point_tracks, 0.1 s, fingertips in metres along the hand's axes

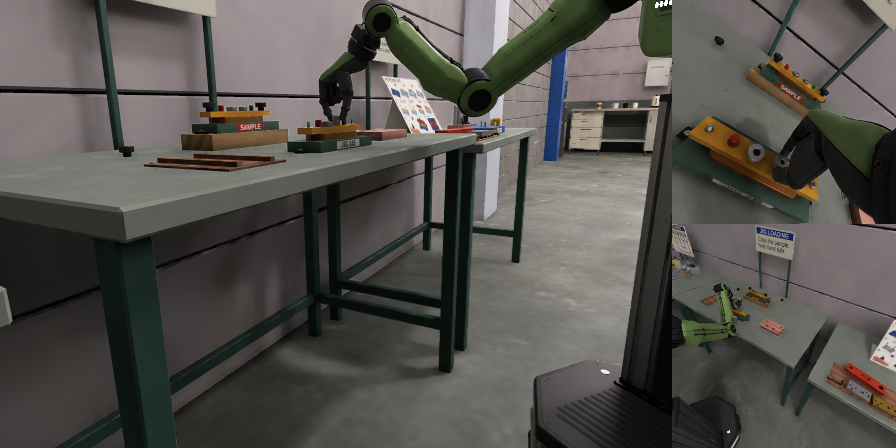R 1 -247 1048, 3 97 24, -83 -11 55, 8, tips 16 31 124, 15 62 125, 7 45 63, -10 43 56. Base. Camera 944, -2 -97 -24
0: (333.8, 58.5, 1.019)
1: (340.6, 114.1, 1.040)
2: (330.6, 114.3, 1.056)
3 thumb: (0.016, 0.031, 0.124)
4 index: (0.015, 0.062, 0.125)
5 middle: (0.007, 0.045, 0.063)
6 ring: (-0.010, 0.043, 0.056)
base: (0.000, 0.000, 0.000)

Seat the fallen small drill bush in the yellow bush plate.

0: (332.4, 57.5, 1.015)
1: (339.0, 113.3, 1.043)
2: (331.4, 113.5, 1.052)
3 thumb: (0.016, 0.045, 0.120)
4 index: (0.017, 0.049, 0.121)
5 middle: (0.007, 0.045, 0.062)
